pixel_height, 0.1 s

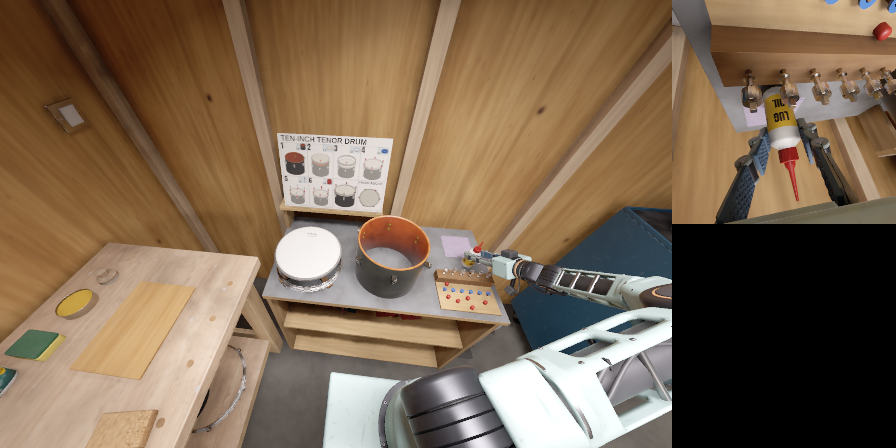R 554 723 541, -19 61 77, -97 0 -24, 42. Base. Camera 809, 0 71 70, 100 0 0

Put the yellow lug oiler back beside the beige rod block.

R473255075499500499496 B500500500
